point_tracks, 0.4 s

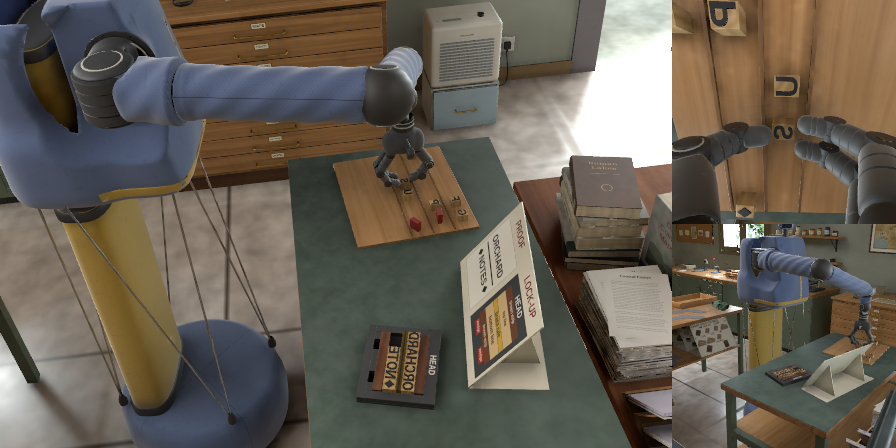R 187 -119 2082, 7 76 65, -99 14 -6, 26, tips 0 -25 159, 15 24 160, -15 23 160. Camera 1289, -7 -76 -64
0: (402.2, 144.0, 2.005)
1: (411.1, 178.8, 2.083)
2: (394.7, 181.2, 2.081)
3: (0.000, -0.025, 0.159)
4: (0.015, 0.024, 0.160)
5: (-0.015, 0.023, 0.160)

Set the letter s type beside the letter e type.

0: (402.2, 143.9, 2.005)
1: (409.3, 179.0, 2.083)
2: (396.6, 180.8, 2.081)
3: (0.000, -0.020, 0.159)
4: (0.015, 0.019, 0.160)
5: (-0.015, 0.018, 0.160)
